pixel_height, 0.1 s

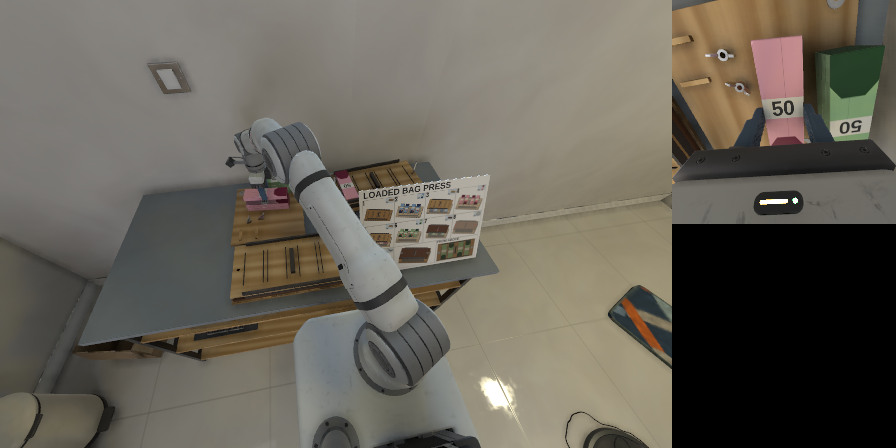R -282 668 659, 0 100 0, -8 0 100, 50. Base. Head -10 53. Camera 755, 0 80 60, 100 0 0

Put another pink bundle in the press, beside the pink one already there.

R267181135500503500499 B500500500
